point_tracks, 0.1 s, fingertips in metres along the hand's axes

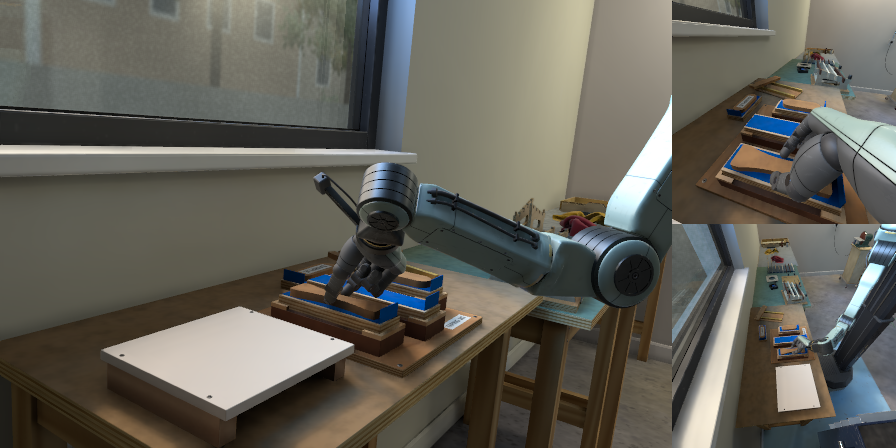R 8 112 924, -50 74 44, 58 -9 81, 14, tips 20 34 148, 21 80 150, 8 54 76, -14 51 68. Base. Camera 304, 8 -98 -18
0: (379.4, 237.7, 0.870)
1: (333.9, 293.1, 0.910)
2: (345.8, 289.2, 0.938)
3 thumb: (0.020, 0.034, 0.148)
4 index: (0.021, 0.080, 0.150)
5 middle: (0.008, 0.054, 0.076)
6 ring: (-0.014, 0.051, 0.068)
base: (0.000, 0.000, 0.000)

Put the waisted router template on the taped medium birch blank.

0: (379.4, 229.0, 0.865)
1: (333.2, 285.0, 0.904)
2: (345.4, 281.1, 0.932)
3 thumb: (0.020, 0.032, 0.148)
4 index: (0.021, 0.081, 0.149)
5 middle: (0.008, 0.052, 0.082)
6 ring: (-0.014, 0.050, 0.073)
